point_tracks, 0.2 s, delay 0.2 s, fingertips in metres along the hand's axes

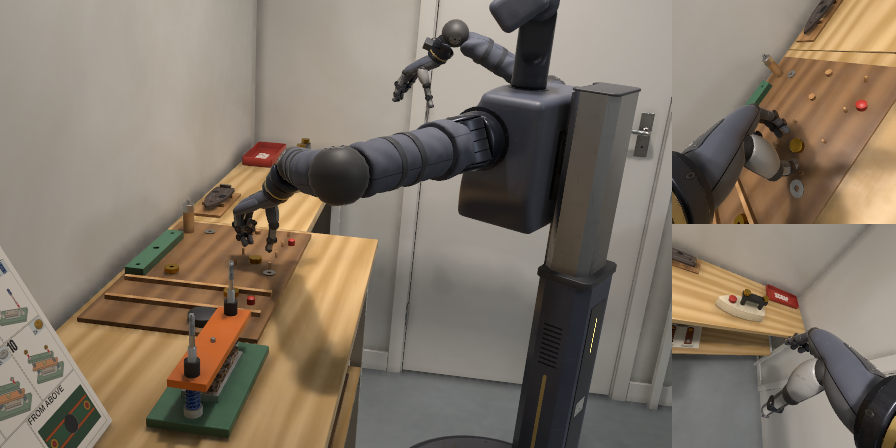R 219 -350 2044, -6 94 33, -77 -25 58, 96, tips 15 -12 123, 21 106 124, 4 106 125, -13 107 122, -28 104 102. L -167 40 1545, -5 94 34, 83 23 -51, 43, tips 14 -17 124, 24 -76 126, 6 -76 125, -10 -40 66, -21 -39 59. Base. Camera 621, 6 -94 -33
0: (416.0, 56.6, 2.004)
1: (429.4, 102.8, 2.010)
2: (395.3, 96.6, 2.078)
3 thumb: (0.015, -0.012, 0.123)
4 index: (0.021, 0.106, 0.124)
5 middle: (0.004, 0.106, 0.125)
6 ring: (-0.013, 0.107, 0.122)
7 little: (-0.028, 0.104, 0.102)
10: (257.9, 187.9, 1.504)
11: (268.5, 245.0, 1.528)
12: (245.6, 237.9, 1.561)
13 thumb: (0.014, -0.017, 0.124)
14 index: (0.024, -0.076, 0.126)
15 middle: (0.006, -0.076, 0.125)
16 ring: (-0.010, -0.040, 0.066)
17 little: (-0.021, -0.039, 0.059)
base: (0.000, 0.000, 0.000)

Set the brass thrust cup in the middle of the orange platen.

0: (416.2, 56.4, 2.004)
1: (429.6, 102.7, 2.010)
2: (395.4, 96.5, 2.077)
10: (258.5, 190.9, 1.511)
11: (268.6, 247.9, 1.535)
12: (245.9, 240.7, 1.567)
13 thumb: (0.015, -0.017, 0.124)
